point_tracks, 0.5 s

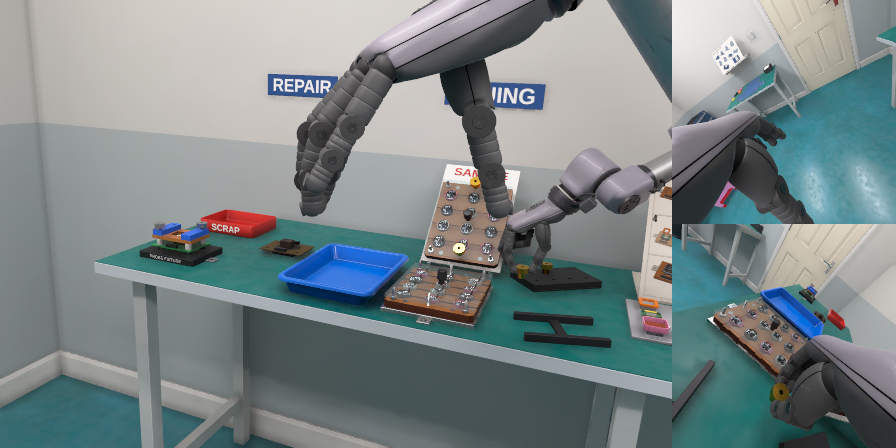R 369 83 1125, -4 97 26, -96 -11 27, 18, tips 14 29 124, 22 62 126, 5 61 125, -11 40 61, -27 38 56. L 47 -19 370, -4 97 25, 100 5 -6, 96, tips 15 12 123, 26 -105 124, 5 -106 125, -16 -106 122, -40 -102 103. Base. Camera 421, 4 -97 -25
0: (528.9, 206.1, 1.095)
1: (531.3, 266.2, 1.120)
2: (511.5, 263.8, 1.131)
3: (0.014, 0.029, 0.124)
4: (0.022, 0.062, 0.126)
5: (0.005, 0.061, 0.125)
6: (-0.011, 0.040, 0.061)
7: (-0.027, 0.038, 0.056)
10: (420.1, -1.9, 0.340)
11: (496.7, 198.7, 0.367)
12: (318.1, 190.1, 0.374)
13: (0.015, 0.012, 0.123)
14: (0.026, -0.105, 0.124)
15: (0.005, -0.106, 0.125)
16: (-0.016, -0.106, 0.122)
17: (-0.040, -0.102, 0.103)
base: (0.000, 0.000, 0.000)

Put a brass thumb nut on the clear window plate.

0: (473.6, 187.6, 1.137)
1: (473.4, 245.1, 1.168)
2: (462.9, 244.8, 1.167)
3: (0.017, 0.045, 0.120)
4: (0.021, 0.052, 0.123)
5: (0.005, 0.054, 0.123)
6: (-0.011, 0.041, 0.057)
7: (-0.027, 0.039, 0.052)
10: (419.2, -2.3, 0.341)
11: (495.6, 198.2, 0.368)
12: (317.3, 189.5, 0.374)
